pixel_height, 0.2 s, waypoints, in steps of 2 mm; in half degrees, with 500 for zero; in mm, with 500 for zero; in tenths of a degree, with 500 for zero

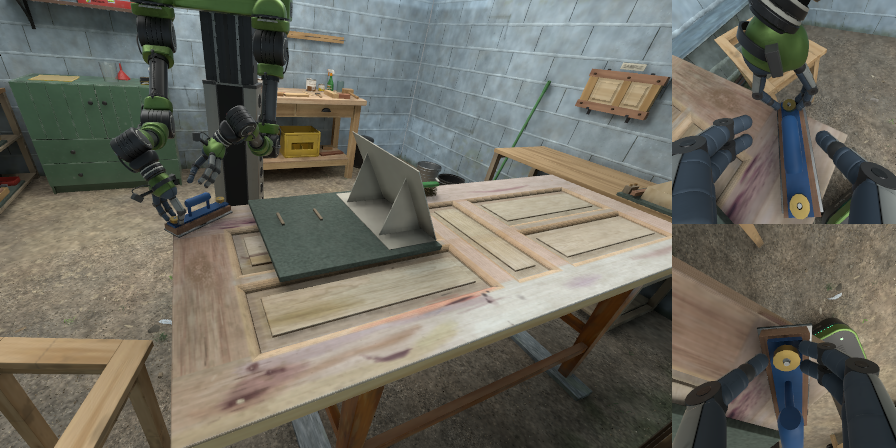R -454 520 840, 9 98 15, -86 0 50, 33, tips 0 -26 145, 12 24 147, -12 25 146. L -403 425 926, -31 70 -64, -76 23 61, 69, tips 0 44 146, 12 -42 147, -12 -42 147. Base. Camera 1373, 5 51 86, 100 -10 0

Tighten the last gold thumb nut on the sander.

R174217426500500500499t500500500i500499500m500500500 L197177478472525478505t500502500i500497500m500497500 B500500500
